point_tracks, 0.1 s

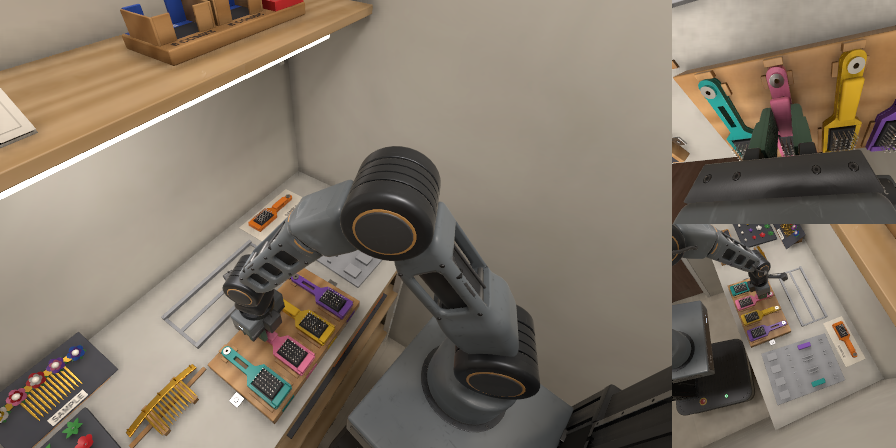R -158 229 733, -1 68 73, 57 -60 56, 20. Base. Camera 759, 1 -68 -73
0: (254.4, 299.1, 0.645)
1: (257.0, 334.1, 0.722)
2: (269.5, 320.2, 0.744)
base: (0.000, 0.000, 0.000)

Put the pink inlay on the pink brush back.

0: (254.9, 300.3, 0.648)
1: (260.6, 331.6, 0.731)
2: (266.9, 324.5, 0.742)
